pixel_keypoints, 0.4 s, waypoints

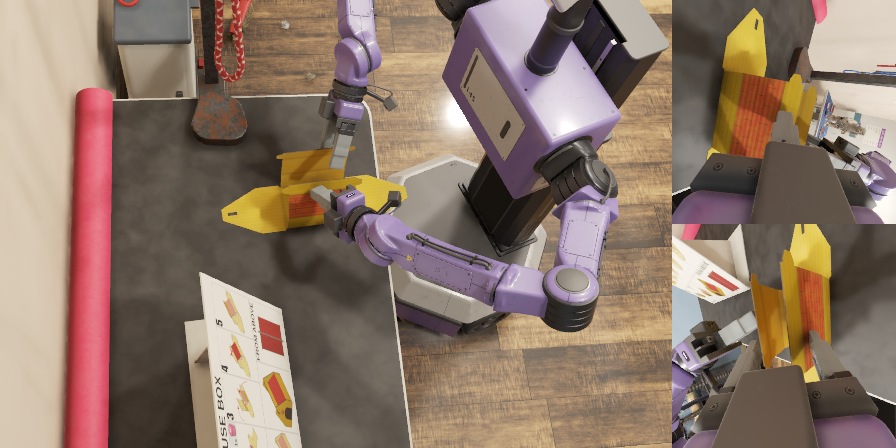R -9 -137 1733, -25 90 36, -26 -42 87, 69. L -33 -60 1703, -59 -43 69, -6 -82 -56, 0. Base. Camera 1654, 10 -41 -91

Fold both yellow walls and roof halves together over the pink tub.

R512331478503428495490388491 L519504509482449501482460503 B500500500
